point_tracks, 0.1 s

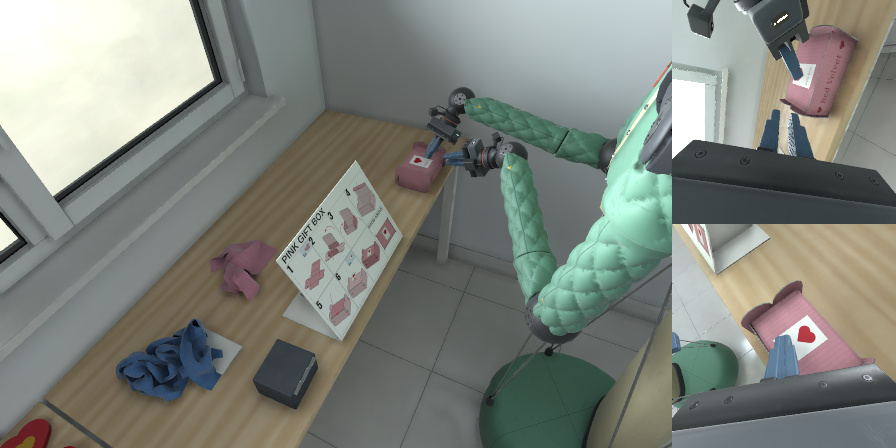R 323 -241 1541, -47 82 32, -57 -56 60, 0. L 366 -210 1427, -68 -7 73, 43 76 48, 13. Base. Camera 1802, -10 -70 -70
0: (446.3, 123.2, 1.502)
1: (429.3, 155.2, 1.535)
2: (425.4, 152.6, 1.547)
10: (482.3, 156.9, 1.339)
11: (449.6, 162.5, 1.435)
12: (446.4, 153.9, 1.419)
base: (0.000, 0.000, 0.000)

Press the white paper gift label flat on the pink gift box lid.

0: (447.0, 120.7, 1.497)
1: (434.0, 155.5, 1.517)
2: (421.9, 147.6, 1.553)
10: (482.1, 156.4, 1.333)
11: (451.0, 166.8, 1.437)
12: (444.3, 148.6, 1.404)
